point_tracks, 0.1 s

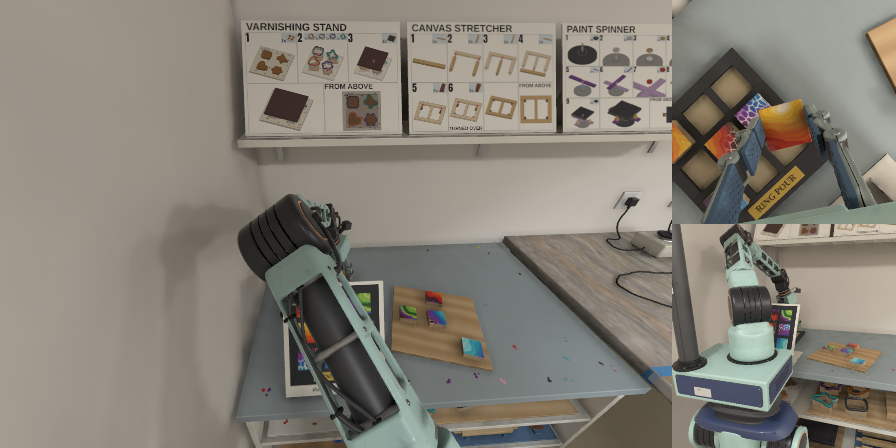R 16 166 886, 19 66 73, 90 17 -39, 51. Base. Camera 1585, 0 -85 -52
0: (332.7, 251.1, 0.798)
1: (330.5, 268.8, 0.900)
2: (349.2, 273.8, 0.872)
base: (0.000, 0.000, 0.000)

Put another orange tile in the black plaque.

0: (315.9, 250.6, 0.805)
1: (314.3, 268.9, 0.903)
2: (331.1, 271.1, 0.888)
